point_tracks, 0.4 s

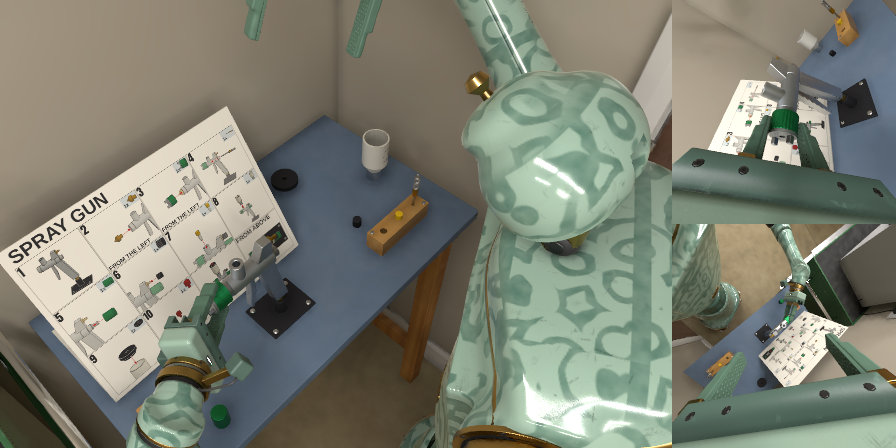R -30 -199 612, -28 83 49, -87 0 -50, 110. L -178 115 850, 12 -64 76, 22 76 61, 37. Base. Camera 905, 0 -63 -78
0: (338.4, -89.3, 0.553)
1: (358.5, 44.1, 0.644)
2: (248.2, 24.0, 0.579)
10: (188.3, 369.1, 0.760)
11: (220.4, 313.9, 0.868)
12: (206.9, 287.7, 0.833)
base: (0.000, 0.000, 0.000)

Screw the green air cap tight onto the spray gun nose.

0: (339.5, -89.7, 0.554)
1: (359.2, 43.6, 0.645)
2: (249.2, 23.3, 0.580)
10: (189.3, 375.1, 0.767)
11: (215.5, 310.5, 0.865)
12: (207.6, 291.5, 0.832)
